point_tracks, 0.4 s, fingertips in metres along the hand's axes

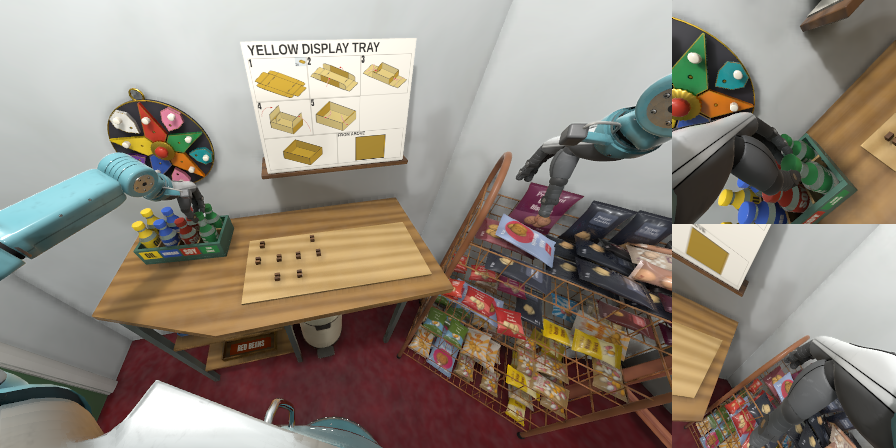R 382 -63 432, 0 72 70, 26 -67 69, 96, tips 15 -12 123, 21 106 124, 4 106 125. L -404 -29 652, 0 72 69, 12 69 -71, 21, tips 15 -28 124, 21 -66 125, 4 -63 125. Base. Camera 594, 0 -72 -70
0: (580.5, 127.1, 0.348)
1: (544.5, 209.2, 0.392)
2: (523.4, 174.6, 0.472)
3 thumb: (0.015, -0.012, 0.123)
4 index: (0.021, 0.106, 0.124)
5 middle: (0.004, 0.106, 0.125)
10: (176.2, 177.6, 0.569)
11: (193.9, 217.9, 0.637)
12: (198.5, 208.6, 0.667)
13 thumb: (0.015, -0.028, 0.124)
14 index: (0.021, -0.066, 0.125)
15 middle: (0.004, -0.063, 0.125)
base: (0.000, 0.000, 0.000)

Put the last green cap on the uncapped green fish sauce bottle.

0: (580.4, 127.1, 0.349)
1: (544.5, 209.2, 0.392)
2: (523.4, 174.6, 0.472)
10: (175.5, 180.3, 0.571)
11: (196.1, 217.7, 0.647)
12: (198.9, 211.6, 0.666)
13 thumb: (0.015, -0.038, 0.122)
14 index: (0.021, -0.061, 0.124)
15 middle: (0.004, -0.058, 0.124)
